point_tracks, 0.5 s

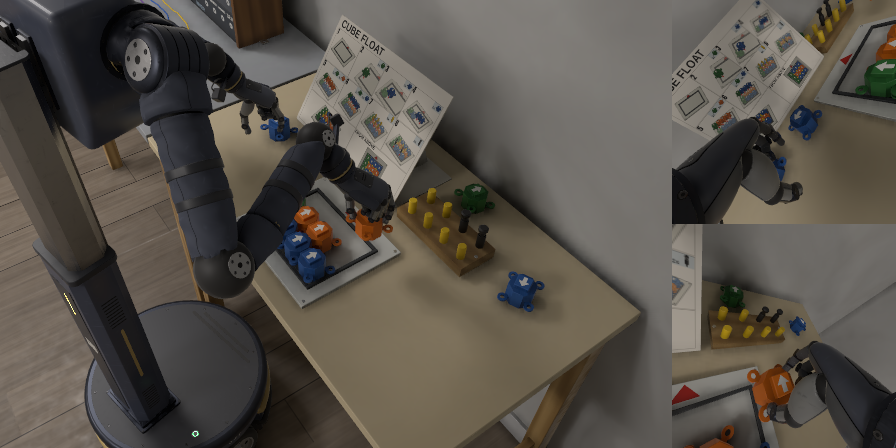R 70 -16 1306, 1 67 74, 98 14 -14, 34, tips 15 13 124, 15 79 125, 6 45 64, -10 42 57, -22 41 52. L -177 -236 1574, 0 67 74, -100 8 -6, 41, tips 15 -8 124, 15 -85 126, 6 -43 74, -10 -40 66, -22 -39 59. Camera 1089, 0 -68 -74
0: (371.1, 172.5, 1.217)
1: (356.3, 213.7, 1.310)
2: (382.1, 217.2, 1.302)
3: (0.015, 0.013, 0.124)
4: (0.015, 0.079, 0.125)
5: (0.006, 0.045, 0.064)
6: (-0.010, 0.042, 0.057)
7: (-0.022, 0.041, 0.052)
10: (258.7, 87.2, 1.485)
11: (250.7, 128.4, 1.572)
12: (275.6, 126.8, 1.575)
13: (0.015, -0.008, 0.124)
14: (0.015, -0.085, 0.126)
15: (0.006, -0.043, 0.074)
16: (-0.010, -0.040, 0.066)
17: (-0.022, -0.039, 0.059)

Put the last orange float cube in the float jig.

0: (342.4, 186.0, 1.226)
1: (332.9, 226.4, 1.317)
2: (351.1, 229.0, 1.312)
3: (0.016, 0.021, 0.123)
4: (0.016, 0.071, 0.124)
7: (-0.021, 0.041, 0.052)
10: (258.6, 87.2, 1.485)
11: (250.6, 128.5, 1.572)
12: (275.5, 126.8, 1.576)
13: (0.015, -0.009, 0.124)
15: (0.006, -0.044, 0.074)
